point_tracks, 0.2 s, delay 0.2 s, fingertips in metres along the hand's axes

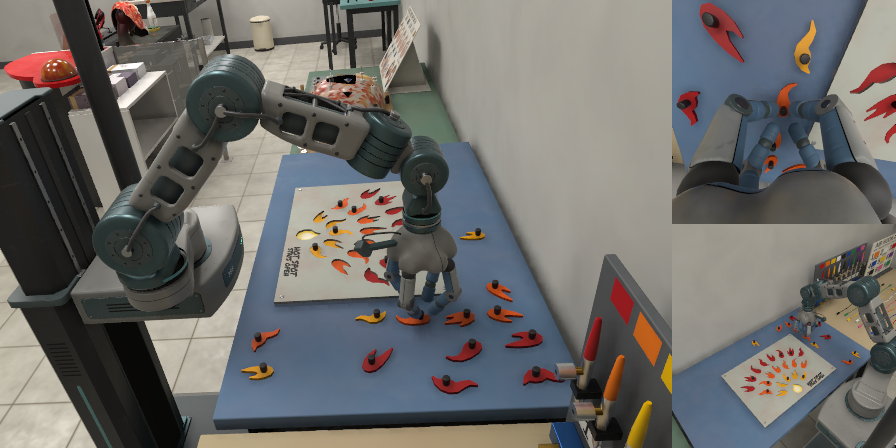R 148 134 889, 9 84 53, 55 -49 68, 25, tips 0 -22 157, 22 0 157, 0 22 157, -22 0 157. Base. Camera 642, -9 -84 -53
0: (420.6, 243.8, 0.825)
1: (414.7, 308.6, 0.873)
2: (426.2, 293.1, 0.904)
3 thumb: (0.000, -0.022, 0.157)
4 index: (0.022, 0.000, 0.157)
5 middle: (0.000, 0.022, 0.157)
6 ring: (-0.022, 0.000, 0.157)
base: (0.000, 0.000, 0.000)

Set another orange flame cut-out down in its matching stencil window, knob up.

0: (420.1, 252.9, 0.834)
1: (415.7, 314.4, 0.887)
2: (424.0, 303.1, 0.909)
3 thumb: (0.000, -0.015, 0.157)
4 index: (0.014, 0.000, 0.158)
5 middle: (0.000, 0.015, 0.157)
6 ring: (-0.015, 0.000, 0.157)
